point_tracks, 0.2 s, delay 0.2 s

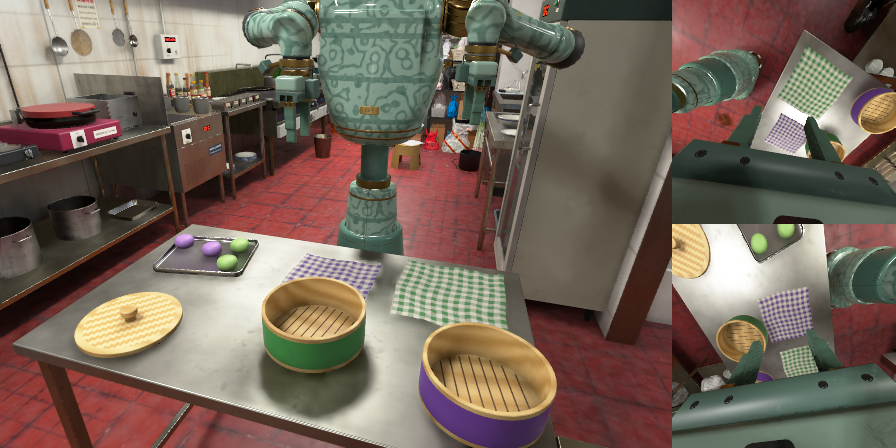R -82 -199 879, -1 91 42, 33 -39 86, 61. L 312 -249 927, -2 90 43, -2 43 -90, 60. Base. Camera 554, 1 -91 -42
0: (295.9, 74.3, 0.828)
1: (289.7, 136.2, 0.844)
2: (304.7, 128.8, 0.914)
10: (478.5, 60.0, 0.876)
11: (474.8, 119.1, 0.891)
12: (465.1, 112.7, 0.963)
base: (0.000, 0.000, 0.000)

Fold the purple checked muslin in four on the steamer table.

0: (295.5, 74.5, 0.828)
1: (289.5, 136.4, 0.844)
2: (304.3, 129.1, 0.913)
10: (446.7, 65.6, 0.849)
11: (442.0, 126.4, 0.863)
12: (437.6, 119.6, 0.935)
